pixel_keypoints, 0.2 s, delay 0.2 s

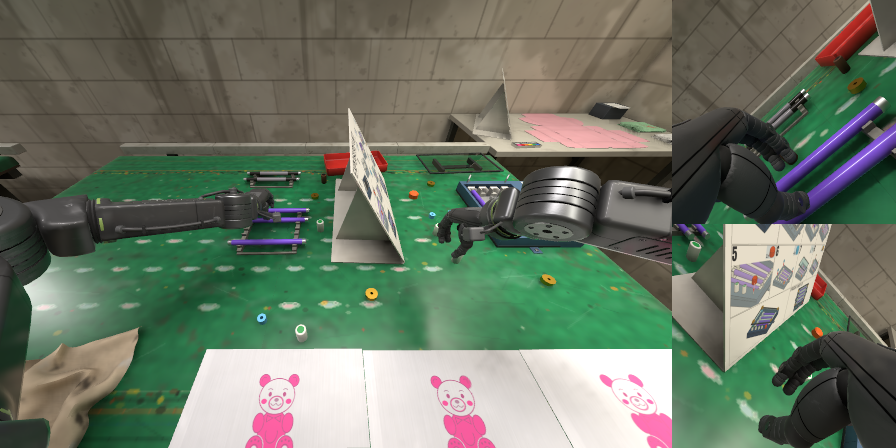R 231 44 452, 0 74 67, -13 -67 73, 27, tips 12 19 104, 20 59 105, 5 60 105, -9 34 56, -18 33 50. L -199 -38 663, -1 44 90, 1 90 -44, 28, tips 12 -19 105, 19 -60 105, 5 -60 105, -8 -34 56, -18 -33 50. Base. Head 0 42. Camera 472, 0 -74 -67

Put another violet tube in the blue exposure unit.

Rt500500500i500500500m500500500r500500500l500500500 L422448509433491511435474505t500500500m500499500r500500499l501501500 B500500500 E499500
